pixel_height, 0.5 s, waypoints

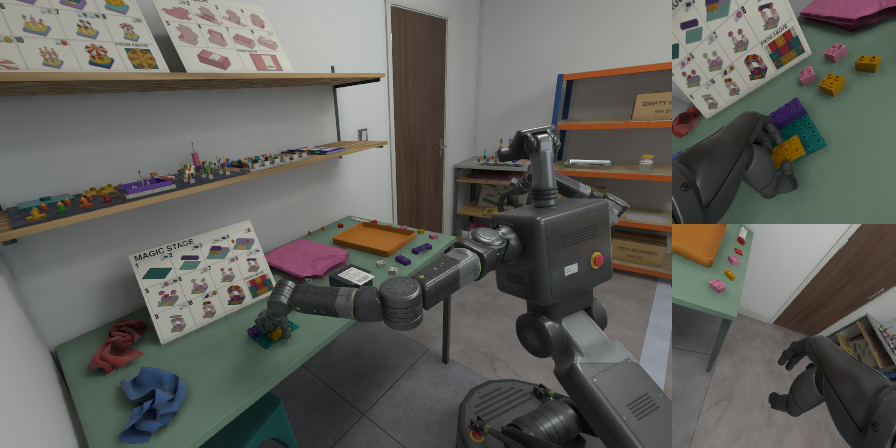R 723 514 1369, 0 100 0, -37 0 93, 44, tips 15 17 125, 24 76 125, 6 76 125, -10 40 66, -21 39 60. L -236 641 820, 6 100 8, 74 1 -67, 16, tips 17 -25 107, 17 -67 108, 6 -45 62, -11 -42 56, -22 -41 51. Base. Camera 648, -3 34 94, 100 9 0

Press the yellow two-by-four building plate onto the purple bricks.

R507212134500500500499t500500500i500500500m500500500r500500500l500500500 L279333008500500500503t500502500i500498500m500501501r500500500l501501501 B500500500
